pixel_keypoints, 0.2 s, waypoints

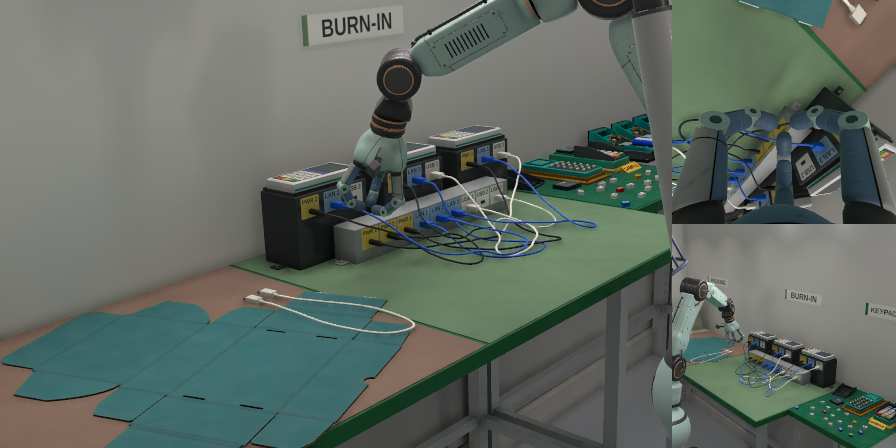R 56 -25 1586, -19 88 44, -73 -43 53, 16, tips 0 -16 132, 14 8 133, -14 8 133. Base. Camera 1338, -6 -96 -27

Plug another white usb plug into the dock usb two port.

R527393475518494476504482475t500501500i500500500m500500500 B500500500
